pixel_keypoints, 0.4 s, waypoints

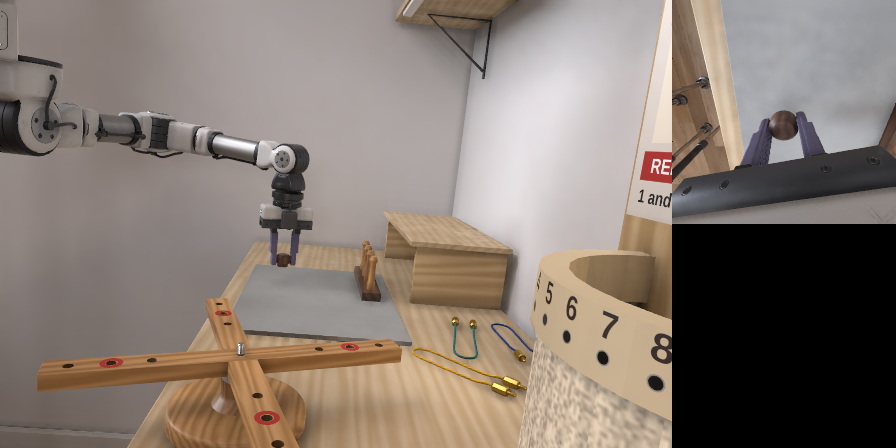R -118 79 1123, -9 98 17, 96 4 29, 32. Base. Camera 331, 9 -98 -16

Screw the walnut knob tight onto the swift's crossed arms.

R443460350429551356450552350
